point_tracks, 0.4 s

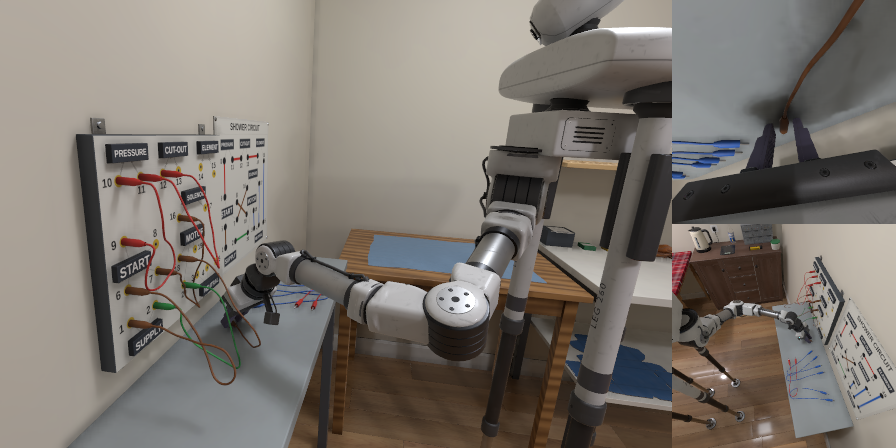R -239 218 858, -53 67 51, -58 16 -80, 26. Base. Camera 1247, 6 -97 -24
0: (253.2, 287.2, 0.796)
1: (239.2, 314.1, 0.876)
2: (223.3, 321.3, 0.839)
base: (0.000, 0.000, 0.000)

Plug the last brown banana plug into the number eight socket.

0: (253.0, 287.5, 0.796)
1: (234.8, 316.5, 0.866)
2: (227.9, 319.6, 0.850)
